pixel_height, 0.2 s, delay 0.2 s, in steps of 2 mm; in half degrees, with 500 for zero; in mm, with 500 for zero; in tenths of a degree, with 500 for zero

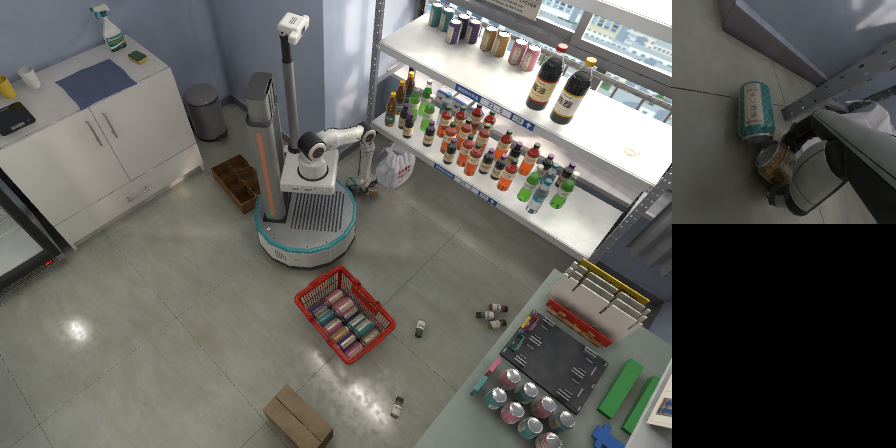R 241 2299 1963, 26 97 -2, 6 1 100, 58, tips 22 28 176, 34 107 178, 9 108 178, -14 58 84, -30 58 76. Base. Camera 2333, 0 81 59, 100 -1 0

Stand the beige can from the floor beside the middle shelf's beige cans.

R368189025500500500486t501530493i499484497m499483496r499501497l500501498
